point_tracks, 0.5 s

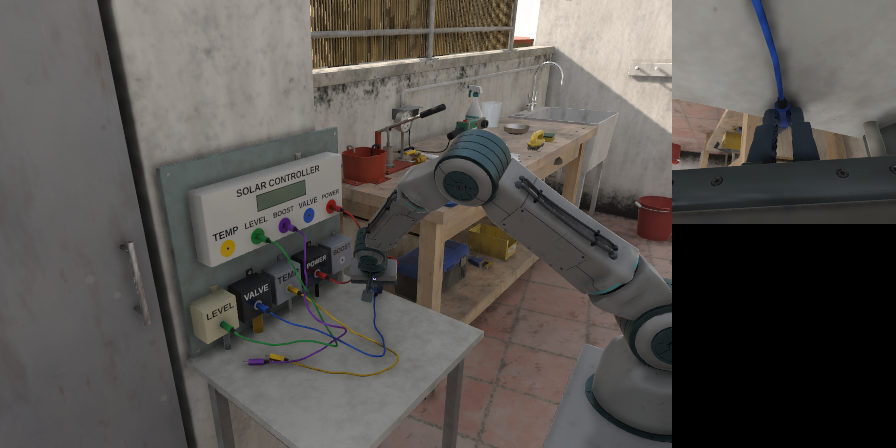R 103 168 1210, 12 54 84, -99 -1 15, 12. Base. Camera 637, -3 -92 -38
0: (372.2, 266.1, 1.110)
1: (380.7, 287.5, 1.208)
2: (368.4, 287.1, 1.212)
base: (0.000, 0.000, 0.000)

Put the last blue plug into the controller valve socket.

0: (377.2, 261.1, 1.086)
1: (382.1, 283.1, 1.185)
2: (374.1, 283.0, 1.187)
base: (0.000, 0.000, -0.001)
